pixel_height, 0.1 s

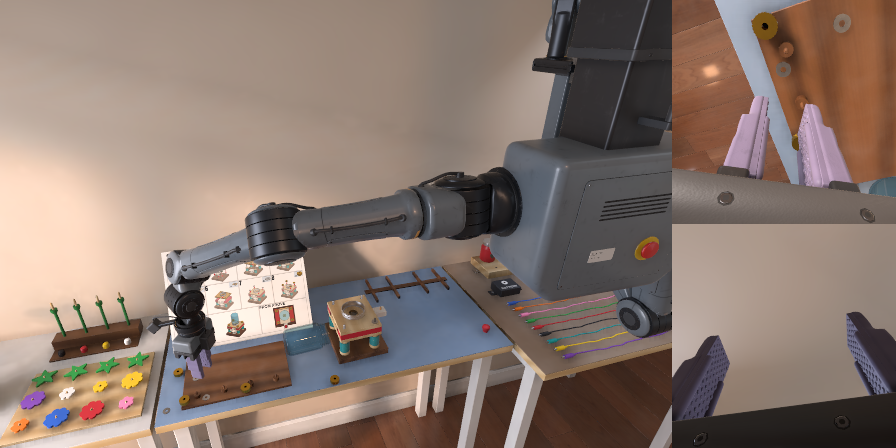R 597 373 1229, -27 -31 91, -87 49 -9, 94. L -347 730 696, 1 100 0, 23 0 97, 26. Base. Camera 845, -1 44 90, 100 2 0

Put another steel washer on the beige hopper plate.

R521154472 L200369107500501501500 B500500500
